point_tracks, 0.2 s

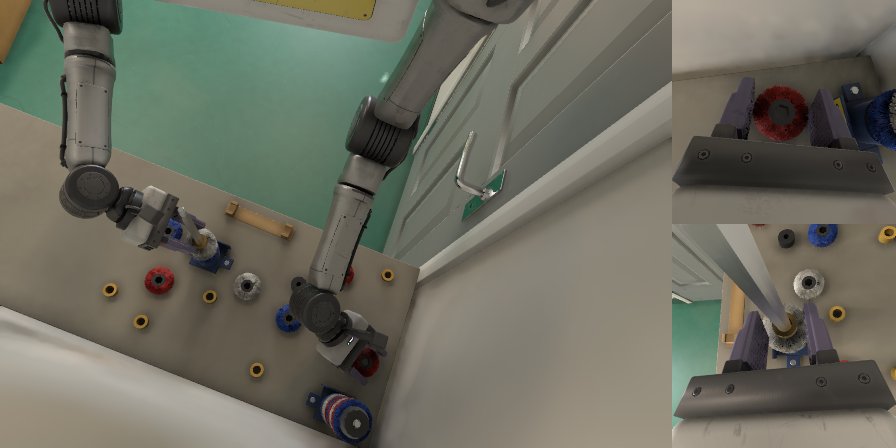R -263 22 720, 73 42 54, -24 90 -37, 38. L 62 270 772, 58 71 41, -62 71 -35, 55. Base. Camera 841, 13 -35 -93
0: (122.4, 206.2, 0.655)
1: (195.7, 221.2, 0.731)
2: (183.8, 250.0, 0.709)
10: (330.9, 324.5, 0.724)
11: (355.3, 377.9, 0.759)
12: (377.8, 346.1, 0.786)
base: (0.000, 0.000, 0.000)

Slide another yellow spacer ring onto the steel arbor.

0: (105.5, 205.5, 0.651)
1: (180.8, 222.9, 0.725)
2: (166.9, 251.6, 0.703)
10: (325.0, 310.5, 0.703)
11: (346.1, 368.2, 0.736)
12: (371.6, 339.4, 0.761)
